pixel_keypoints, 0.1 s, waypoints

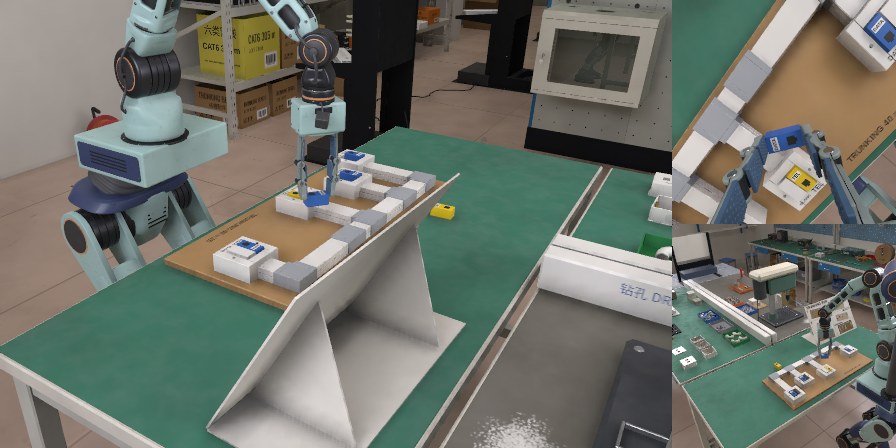R -39 -77 1277, -3 90 44, -93 14 -35, 48. Base. Camera 613, 2 -89 -45

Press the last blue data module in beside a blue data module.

R491347542503427533477427550 B499500500
